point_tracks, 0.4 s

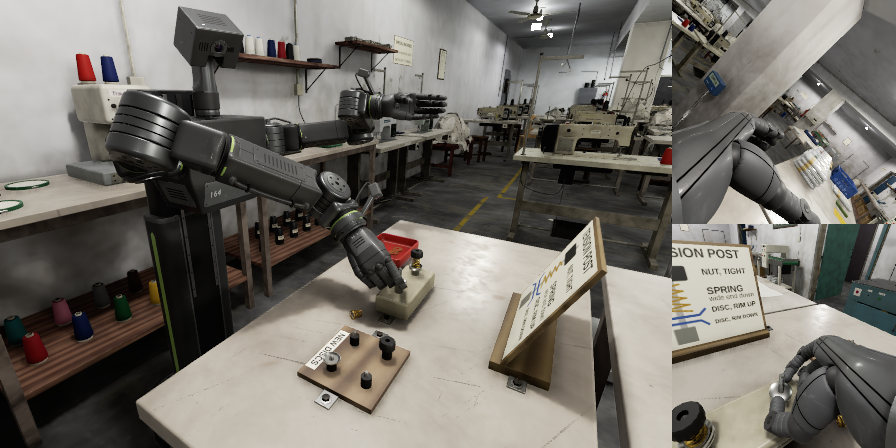R 109 102 596, 60 73 32, 12 31 -94, 10, tips 15 23 91, 16 53 92, 5 37 53, -9 36 48, -19 35 43. L 207 -282 802, 45 30 -84, -89 17 -42, 81, tips 13 10 103, 18 -89 104, 3 -90 105, -11 -90 102, -24 -88 86. Base. Camera 348, 0 -94 -34
0: (358.4, 231.4, 0.558)
1: (396.8, 278.6, 0.610)
2: (401.9, 286.9, 0.582)
3: (0.015, 0.023, 0.091)
4: (0.016, 0.053, 0.092)
5: (0.005, 0.037, 0.053)
6: (-0.009, 0.036, 0.048)
7: (-0.019, 0.035, 0.043)
10: (394.1, 99.4, 0.902)
11: (407.6, 100.3, 0.781)
12: (442.0, 99.5, 0.823)
13: (0.013, 0.010, 0.103)
14: (0.018, -0.089, 0.104)
15: (0.003, -0.090, 0.105)
16: (-0.011, -0.090, 0.102)
17: (-0.024, -0.088, 0.086)
base: (0.000, 0.000, 0.000)

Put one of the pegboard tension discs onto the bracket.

0: (357.8, 234.4, 0.561)
1: (396.9, 282.5, 0.608)
2: (400.3, 288.1, 0.589)
3: (0.015, 0.029, 0.089)
4: (0.016, 0.045, 0.088)
5: (0.005, 0.037, 0.054)
7: (-0.018, 0.035, 0.043)
10: (394.0, 99.4, 0.902)
11: (407.5, 100.3, 0.781)
12: (441.9, 99.4, 0.823)
